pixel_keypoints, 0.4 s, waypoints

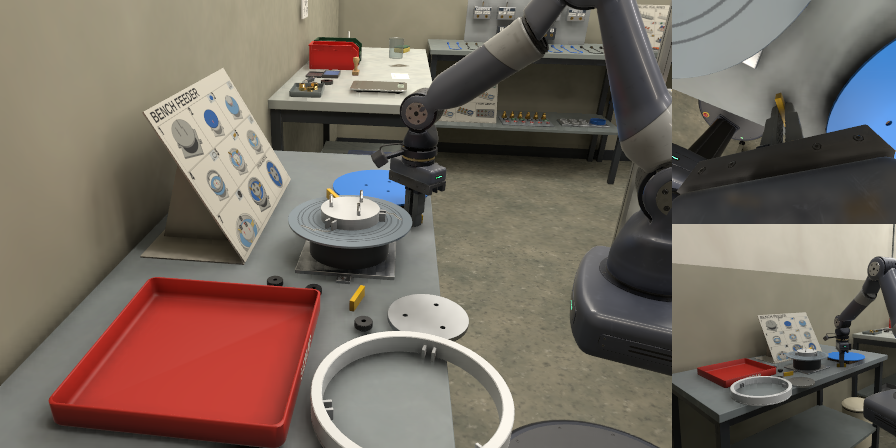R 157 -11 1121, -1 91 42, -61 -34 71, 7. Camera 479, 1 -91 -42

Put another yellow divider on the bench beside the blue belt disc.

R580409501584498496569487504
